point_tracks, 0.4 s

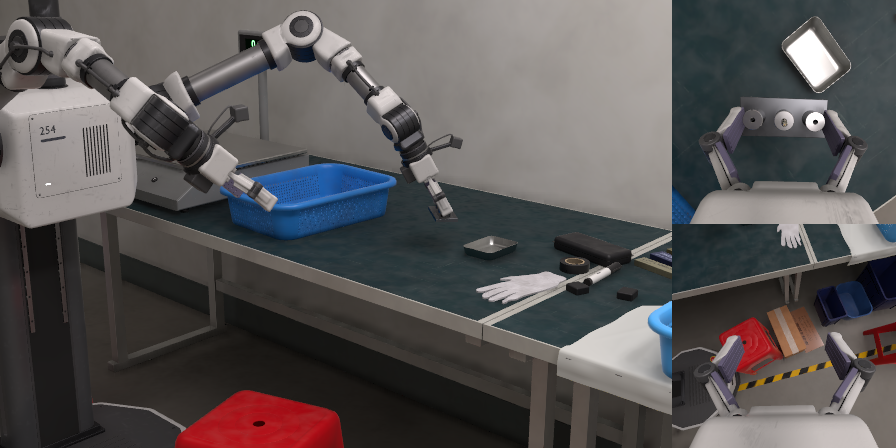R -131 -42 1627, 63 52 58, 55 23 -81, 96. L 244 -38 2211, 47 84 28, 7 28 -96, 90. Camera 694, -1 -96 -29
0: (205.0, 157.6, 1.558)
1: (239.9, 190.6, 1.673)
2: (273.4, 205.1, 1.580)
10: (418.8, 160.8, 2.178)
11: (447.0, 212.6, 2.159)
12: (438.5, 199.9, 2.264)

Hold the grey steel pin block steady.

0: (204.8, 157.6, 1.557)
1: (239.8, 190.7, 1.673)
2: (273.3, 205.1, 1.580)
10: (427.3, 167.2, 2.259)
11: (457.9, 214.2, 2.263)
12: (439.2, 203.3, 2.353)
